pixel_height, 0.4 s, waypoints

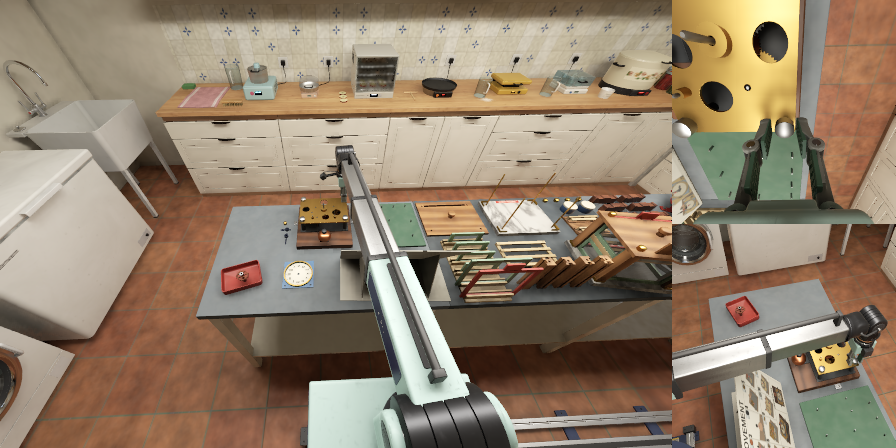R 36 790 898, 0 100 0, -7 0 100, 32. Base. Head -2 48. Camera 900, 0 74 67, 100 0 0

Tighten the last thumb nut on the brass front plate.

R343195110500376500500
